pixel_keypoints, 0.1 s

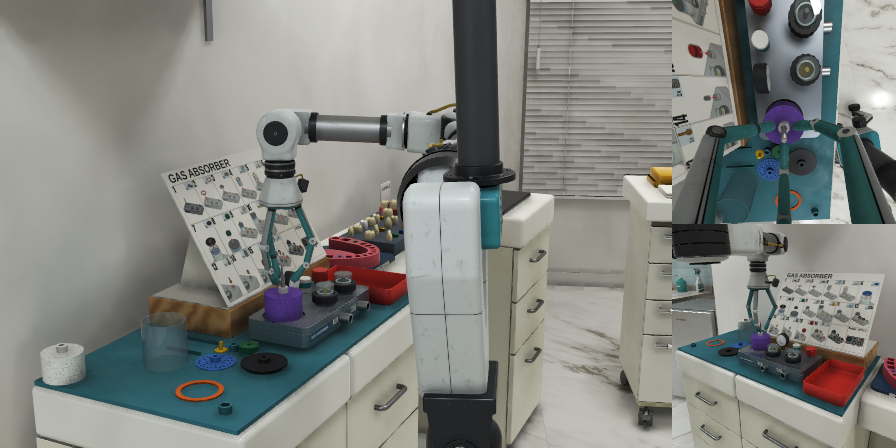R -106 104 1766, 1 97 24, 50 20 -84, 31, tips 0 -22 200, 19 11 200, -19 11 199. Base. Camera 665, -1 -97 -24

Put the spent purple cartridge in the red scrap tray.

R445502503442585500451593505t500504500i495498500m504497500
